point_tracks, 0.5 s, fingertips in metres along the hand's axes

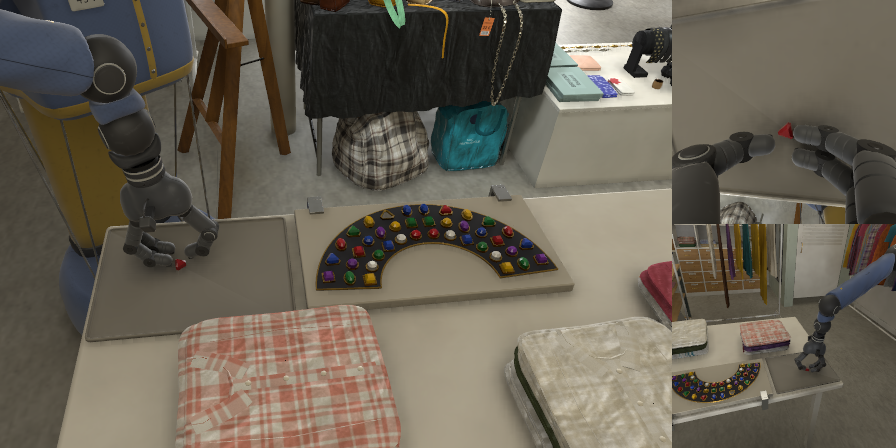R -273 56 1017, 11 74 66, -99 10 6, 20, tips 0 -22 159, 15 20 160, -15 21 160. Base. Camera 725, 3 -75 -66
0: (157.7, 203.2, 0.937)
1: (190.5, 254.0, 1.016)
2: (168.4, 256.3, 1.018)
3 thumb: (0.000, -0.022, 0.159)
4 index: (0.015, 0.020, 0.160)
5 middle: (-0.015, 0.021, 0.160)
base: (0.000, 0.000, 0.000)

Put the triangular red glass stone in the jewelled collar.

0: (158.3, 208.2, 0.944)
1: (190.9, 258.3, 1.023)
2: (169.0, 260.5, 1.025)
3 thumb: (0.000, -0.021, 0.160)
5 middle: (-0.015, 0.020, 0.161)
